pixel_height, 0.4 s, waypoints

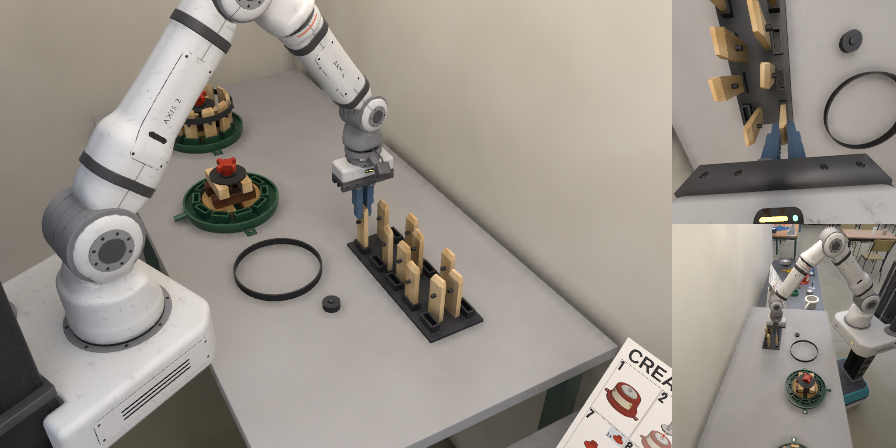R 34 789 1101, -1 100 0, -89 -1 -45, 8. Base. Camera 896, -1 60 80, 100 2 0

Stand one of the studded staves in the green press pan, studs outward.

R332177163500517500492 B500500500
